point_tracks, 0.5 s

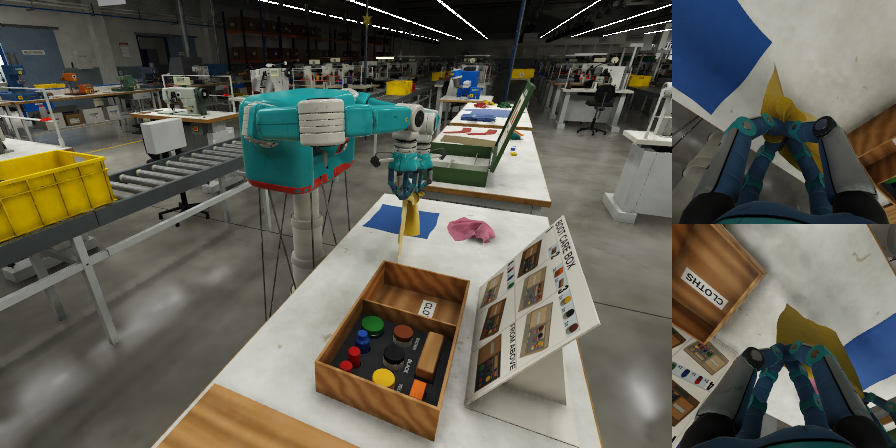R 188 -83 986, 1 90 44, 44 -40 81, 0, tips 0 -5 124, 4 0 121, 0 8 125, -7 0 123. L 271 -116 1156, 2 90 44, 90 18 -39, 3, tips 0 7 119, 8 0 119, 0 -10 120, -9 0 120. Base. Camera 616, -1 -90 -43
0: (403.8, 152.3, 0.934)
1: (399.7, 195.0, 0.978)
2: (401.7, 192.7, 0.994)
3: (0.000, -0.005, 0.124)
4: (0.004, 0.000, 0.121)
5: (0.000, 0.008, 0.125)
6: (-0.007, 0.000, 0.123)
10: (419.2, 152.8, 1.104)
11: (419.3, 188.7, 1.152)
12: (412.5, 187.8, 1.161)
13: (0.000, 0.007, 0.119)
14: (0.008, 0.000, 0.119)
15: (0.000, -0.010, 0.120)
16: (-0.009, 0.000, 0.120)
base: (0.000, 0.000, 0.000)

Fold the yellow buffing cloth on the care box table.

0: (392.8, 163.7, 0.960)
1: (389.4, 204.9, 1.004)
2: (391.5, 202.5, 1.020)
3: (0.000, 0.019, 0.106)
4: (-0.021, 0.000, 0.100)
5: (0.000, -0.026, 0.095)
6: (0.025, 0.000, 0.097)
10: (409.7, 162.5, 1.130)
11: (409.8, 197.1, 1.178)
12: (404.1, 196.3, 1.186)
13: (0.000, -0.006, 0.111)
14: (-0.014, 0.000, 0.103)
15: (0.000, 0.013, 0.103)
16: (0.012, 0.000, 0.104)
